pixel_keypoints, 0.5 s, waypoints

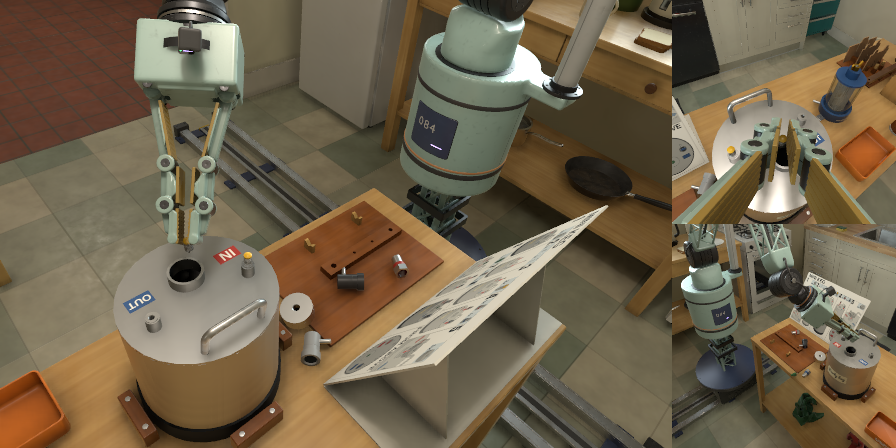R -181 2 594, -1 100 -9, -100 -2 -9, 9. Camera 720, 9 -72 -69

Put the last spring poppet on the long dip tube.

R320427423320586416302585418
